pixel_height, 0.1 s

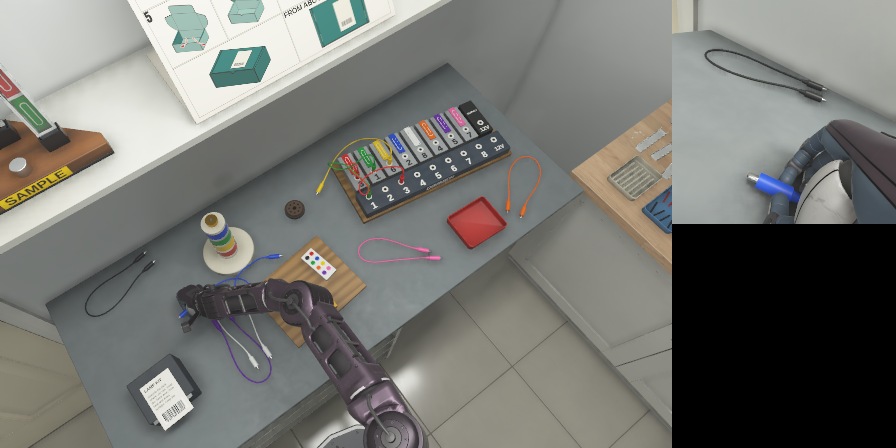R -413 1258 337, -28 93 -24, -66 0 75, 2, tips 14 28 90, 15 47 91, 6 37 56, -8 33 50, -18 34 45. Base. Camera 1261, -2 91 42, 100 2 0

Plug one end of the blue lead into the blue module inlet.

R185310008500500500498t501506497i501494497m500500499r500500499l500500499 B500500500
